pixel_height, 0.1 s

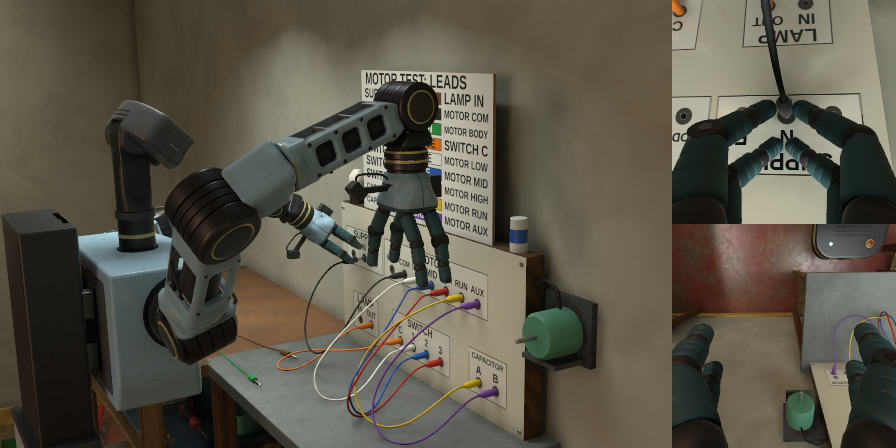R 90 307 1183, 0 100 0, -46 0 89, 112, tips 19 -66 131, 19 66 131, -19 66 131, -19 -66 131. L 19 455 1891, 71 63 31, -39 0 92, 12, tips 18 14 131, 19 -14 131, -19 -8 129, -19 9 129. Base. Camera 691, -1 20 98, 100 3 0

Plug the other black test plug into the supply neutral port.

R407264383i500500500m500500500r500500500 L350250235500500500510t500505500i500495500m500491501r500508501 B500500500
